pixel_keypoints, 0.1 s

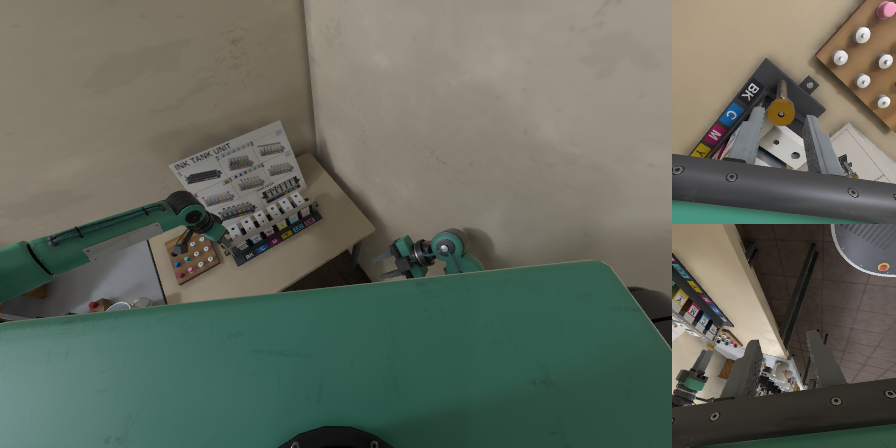R 131 129 663, -67 39 63, 48 87 -2, 44. L -389 61 761, 0 49 87, -91 -37 21, 38. Base. Head -6 61. Camera 827, 0 -49 -87

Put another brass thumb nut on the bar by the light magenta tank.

R579545500 L357495494370517493384524497 B500500500 E500500
